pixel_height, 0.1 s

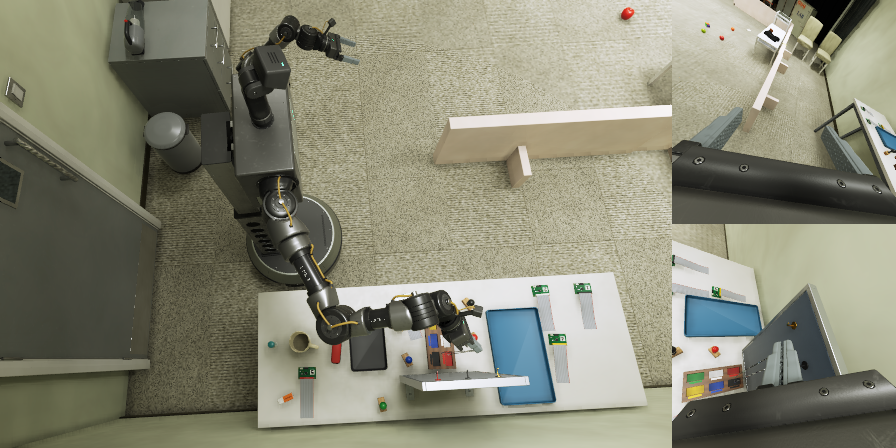R 385 1265 31, 66 55 -51, -1 -67 -74, 2. L 51 1425 1204, 91 41 -1, 11 -26 -96, 110. Base. Camera 1754, -2 95 31, 100 2 0

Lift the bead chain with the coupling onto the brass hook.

R476346488500500500498 L353052329 B500500500
